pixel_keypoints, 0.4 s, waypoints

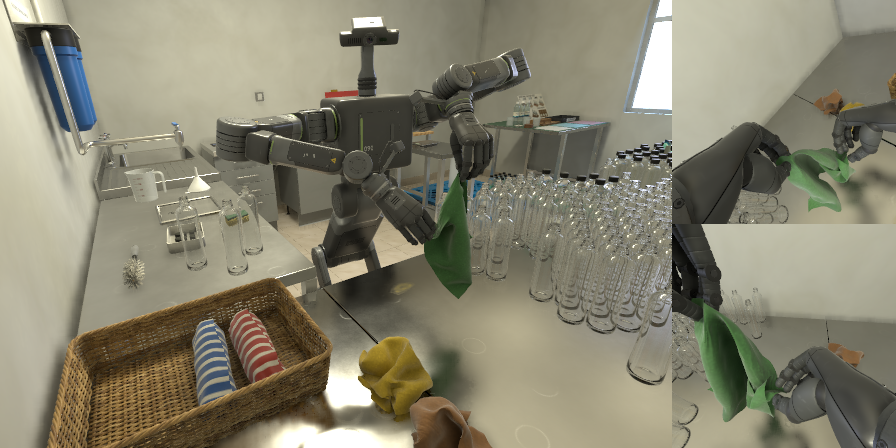R 216 14 856, 58 59 56, 41 38 -83, 9, tips 15 35 124, 21 59 125, 4 60 125, -12 59 122, -27 61 110. L 297 -117 838, 4 92 38, -23 -36 90, 0, tips 16 -48 120, 22 -60 126, 4 -57 124, -13 -54 122, -28 -55 109. Base. Camera 604, -4 -92 -38

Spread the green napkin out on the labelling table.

R561467500580509507590520493t500491500i500508500m500507500r500509500l500509500 L630345500t503481490i498518493m500504498r500500500l500500500 B500500500
